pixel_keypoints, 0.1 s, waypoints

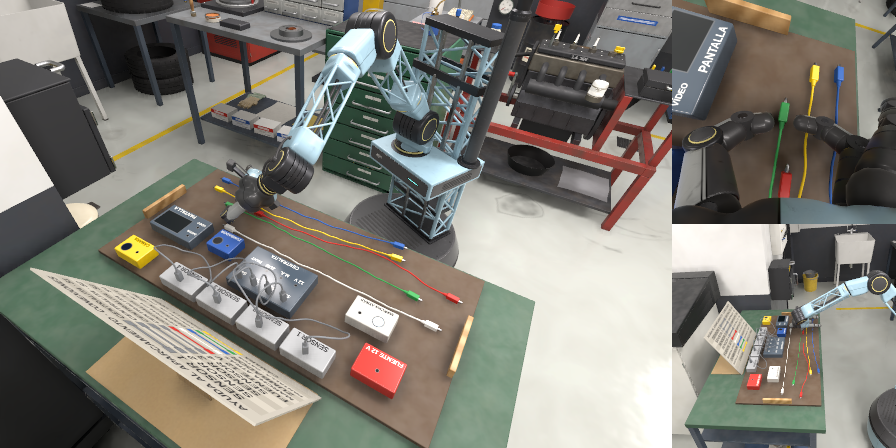R -289 -55 1030, -67 24 70, 37 -71 60, 24, tips 0 -25 158, 30 123 158, 0 22 161, -30 125 156. Base. Camera 704, 5 -73 -68

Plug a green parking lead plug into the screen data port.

R419450500392479497402461502t500500500i500502499m500500500r500499501 B499500500
